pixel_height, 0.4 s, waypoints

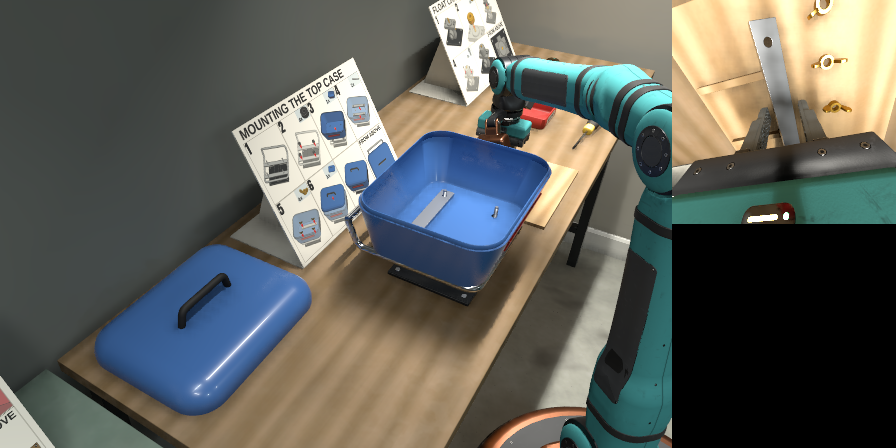R 380 755 1234, 0 100 0, 83 0 -55, 39. Camera 786, 0 60 80, 100 0 0

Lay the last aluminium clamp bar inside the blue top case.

R500172013500500500500
